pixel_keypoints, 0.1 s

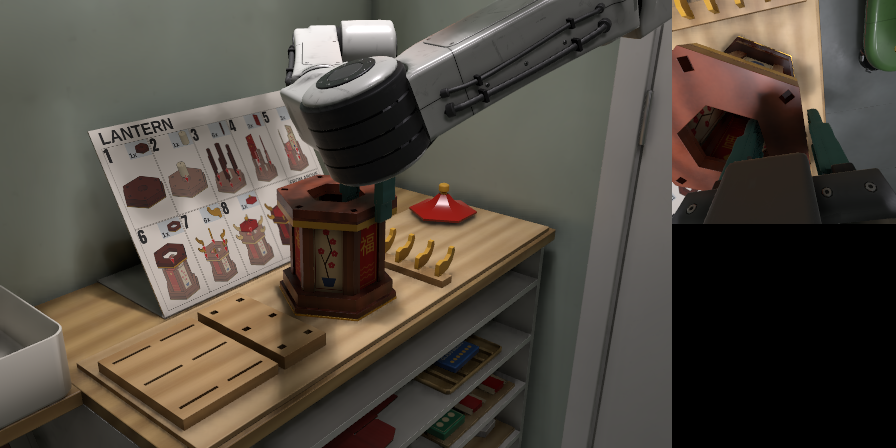R 44 -24 1006, 1 93 38, 75 25 -61, 50. Base. Camera 527, -1 -93 -38

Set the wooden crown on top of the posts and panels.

R530353500510465501550483499 B500500500
